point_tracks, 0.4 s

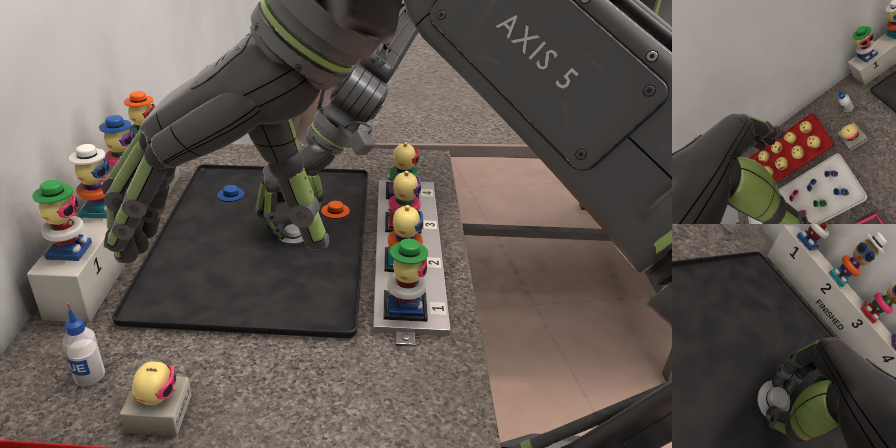R -66 3 943, 1 84 54, -98 11 -16, 21, tips 16 28 124, 24 64 125, 6 64 125, -10 40 66, -21 39 60. L -73 4 419, 0 84 54, 100 4 -7, 96, tips 15 12 123, 21 -106 124, 4 -106 125, -13 -107 122, -28 -104 102. Base. Camera 530, 0 -84 -54
0: (287.5, 153.6, 0.878)
1: (305.1, 223.7, 0.946)
2: (278.3, 226.8, 0.940)
3: (0.016, 0.028, 0.124)
4: (0.024, 0.064, 0.125)
5: (0.006, 0.064, 0.125)
6: (-0.010, 0.040, 0.066)
7: (-0.021, 0.039, 0.060)
10: (206.0, 52.2, 0.355)
11: (312.3, 232.1, 0.415)
12: (142.4, 225.7, 0.423)
13: (0.015, 0.012, 0.123)
14: (0.021, -0.106, 0.124)
15: (0.004, -0.106, 0.125)
16: (-0.013, -0.107, 0.122)
17: (-0.028, -0.104, 0.102)
base: (0.000, 0.000, 0.000)

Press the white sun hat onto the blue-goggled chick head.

0: (287.4, 145.8, 0.872)
1: (299.7, 217.5, 0.938)
2: (283.6, 219.4, 0.934)
3: (0.016, 0.039, 0.121)
4: (0.023, 0.060, 0.124)
5: (0.006, 0.060, 0.123)
6: (-0.010, 0.040, 0.063)
7: (-0.021, 0.039, 0.058)
